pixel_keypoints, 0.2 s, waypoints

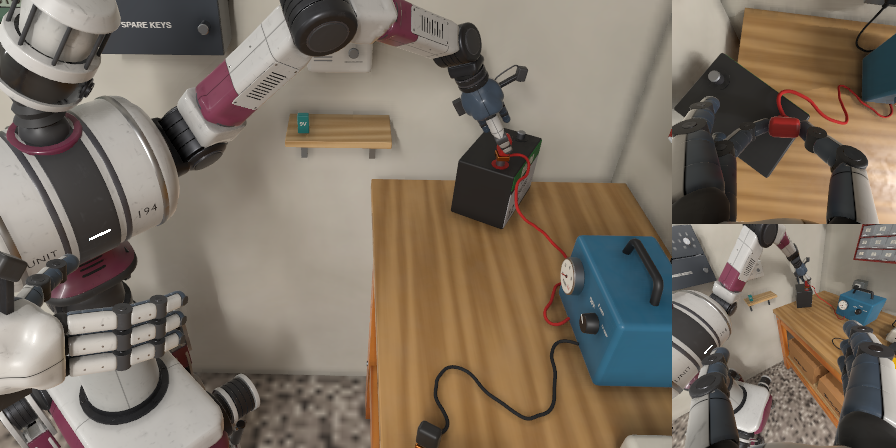R -223 70 590, 48 -30 82, 86 34 -38, 126, tips 0 -75 145, 23 74 147, 0 74 147, -23 74 147. L 341 -170 1191, 52 67 53, -1 62 -78, 27, tips 0 23 144, 23 -78 145, 0 -21 146, -23 -78 145. Camera 810, 0 -78 -63

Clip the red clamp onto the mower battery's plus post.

R167685499230560500333643499 L642303499667378503664367494t500474489i500500500m500538480r500500500
